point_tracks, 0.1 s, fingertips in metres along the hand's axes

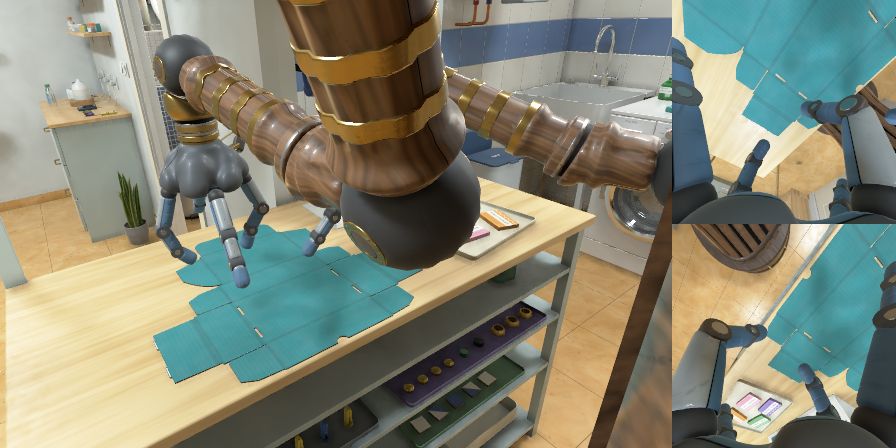R 87 22 767, 4 90 44, -46 -38 81, 72, tips 0 -46 179, 146 0 157, 0 46 179, -146 0 157. L -195 37 724, 4 90 44, 89 -23 40, 72, tips 0 46 179, 145 0 158, 0 -46 179, -145 0 158. Base. Camera 1377, -4 -90 -44
0: (385.1, 170.7, 0.714)
1: (399.7, 246.6, 0.730)
2: (370.7, 225.6, 0.804)
3 thumb: (0.000, -0.046, 0.179)
4 index: (0.146, 0.000, 0.157)
5 middle: (0.000, 0.046, 0.179)
6 ring: (-0.146, 0.000, 0.157)
10: (205.2, 176.9, 0.671)
11: (244.5, 238.4, 0.742)
12: (189.3, 252.5, 0.706)
13 thumb: (0.000, 0.046, 0.179)
14 index: (0.145, 0.000, 0.158)
15 middle: (0.000, -0.046, 0.179)
16 ring: (-0.145, 0.000, 0.158)
base: (0.000, 0.000, 0.000)

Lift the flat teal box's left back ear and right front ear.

0: (384.9, 170.7, 0.713)
1: (399.5, 246.7, 0.729)
2: (370.5, 225.6, 0.803)
10: (204.8, 177.0, 0.671)
11: (244.0, 238.5, 0.742)
12: (189.1, 252.6, 0.706)
13 thumb: (0.000, 0.045, 0.179)
14 index: (0.147, 0.000, 0.158)
15 middle: (0.000, -0.045, 0.178)
16 ring: (-0.147, 0.000, 0.158)
base: (0.018, -0.040, 0.063)
